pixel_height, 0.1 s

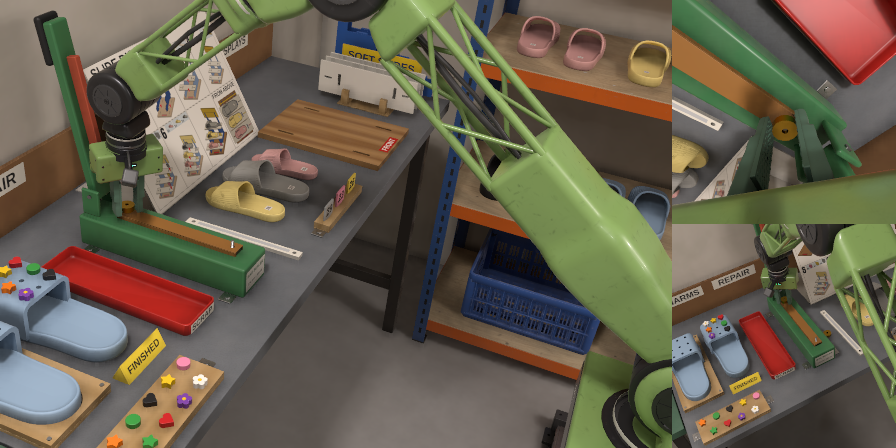R -295 763 1166, -5 100 7, -86 0 -52, 26. Camera 834, 5 54 84, 100 -10 0

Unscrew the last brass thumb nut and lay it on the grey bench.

R127211071500462500491
